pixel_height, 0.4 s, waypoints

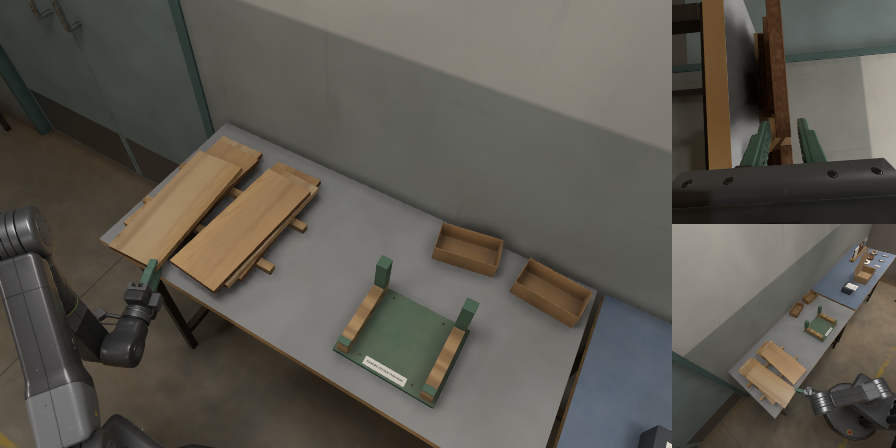R -469 1086 659, 10 0 99, 0 -100 0, 31. Base. Camera 1148, 0 80 59, 100 0 0

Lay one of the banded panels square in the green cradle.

R159255061500500500500 B500500500
